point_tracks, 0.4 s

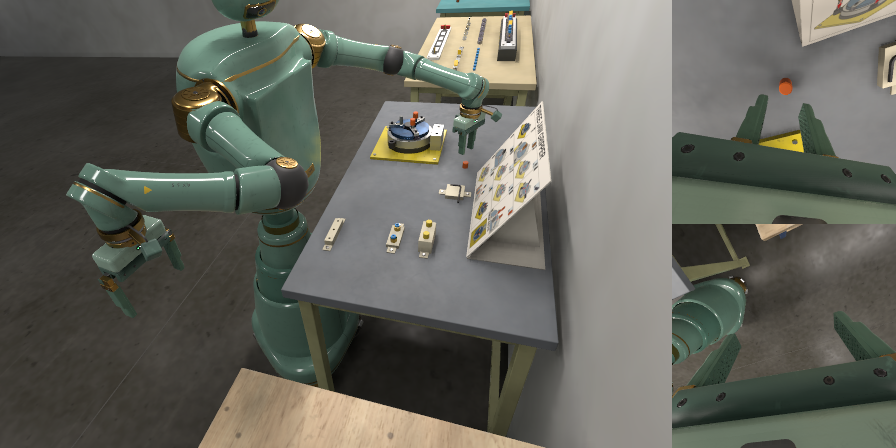R -330 113 757, 10 77 63, -44 60 -67, 110. L 440 -258 1406, 9 77 63, -75 47 -46, 38. Base. Camera 805, -10 -77 -63
0: (126.3, 235.2, 0.681)
1: (178.2, 261.2, 0.800)
2: (125.9, 311.4, 0.713)
10: (469.1, 113.7, 1.331)
11: (459.9, 150.2, 1.393)
12: (470.3, 143.6, 1.420)
base: (0.000, 0.000, 0.000)

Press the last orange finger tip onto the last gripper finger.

0: (126.2, 235.4, 0.681)
1: (178.2, 261.3, 0.800)
2: (125.9, 311.5, 0.713)
10: (469.4, 115.9, 1.334)
11: (460.6, 152.3, 1.396)
12: (470.7, 145.6, 1.423)
